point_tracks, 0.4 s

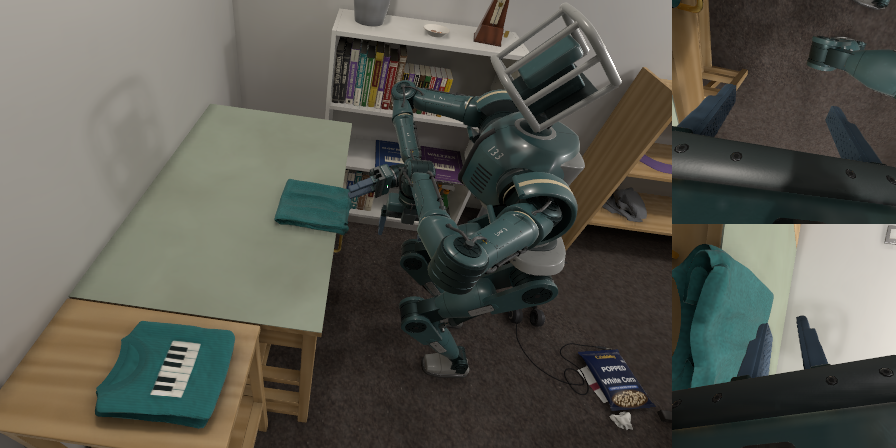R 51 -98 1132, -92 35 -17, 2 -41 -91, 28. L 180 24 1036, -9 70 71, 99 15 -2, 100. Base. Camera 826, 9 -70 -71
0: (386.9, 177.8, 1.153)
1: (351.2, 194.6, 1.154)
2: (352.1, 186.8, 1.110)
10: (409.6, 199.6, 0.951)
11: (420.8, 235.0, 1.034)
12: (378.3, 228.5, 1.037)
base: (0.000, 0.000, 0.000)

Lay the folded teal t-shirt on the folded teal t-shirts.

0: (393.6, 178.3, 1.179)
1: (358.0, 192.2, 1.209)
2: (355.5, 182.1, 1.171)
10: (409.6, 199.7, 0.951)
11: (420.8, 235.1, 1.034)
12: (378.2, 228.6, 1.037)
